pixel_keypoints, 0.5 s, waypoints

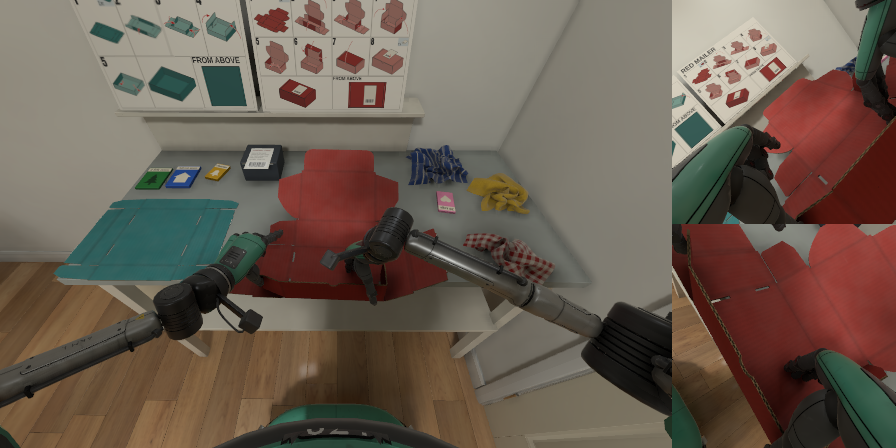R 57 134 587, 12 84 53, -38 -46 81, 96, tips 15 -8 124, 21 104 125, 4 103 126, -13 107 121, -29 105 102. L -148 74 577, 17 20 97, -34 93 -13, 73, tips 15 14 122, 15 -106 124, 6 -44 75, -10 -41 66, -21 -39 59. Base. Head 0 45. Camera 1363, 0 -66 -75

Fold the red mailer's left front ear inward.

R520527524536615513514568515t500497499i500502499m499527493r500500500l500500500 L453523543464560535477507534t500498501i500501501m500501500r500500500l500501500 B500500500
